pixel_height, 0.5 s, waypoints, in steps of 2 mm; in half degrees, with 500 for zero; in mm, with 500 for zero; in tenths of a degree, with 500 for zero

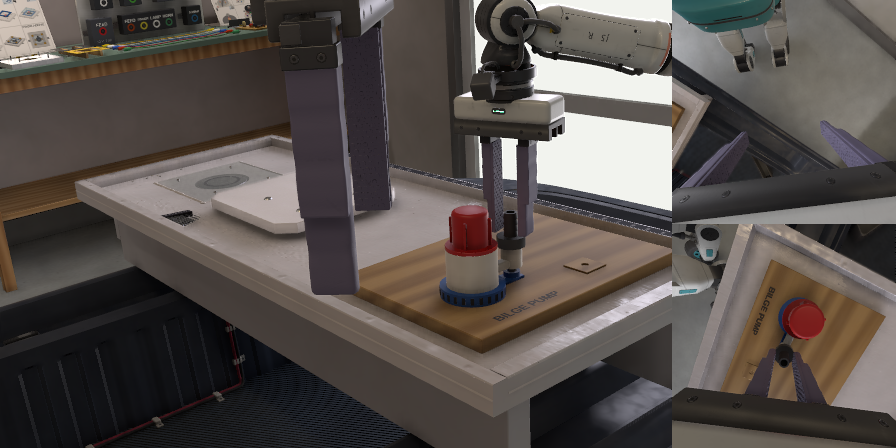R 193 375 1057, 0 100 0, -79 0 61, 31. L -3 167 488, 0 100 0, -18 0 -98, 128. Base. Camera 1250, -3 32 95, 100 9 0

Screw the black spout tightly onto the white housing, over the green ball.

R510222437500374500500 B500500500
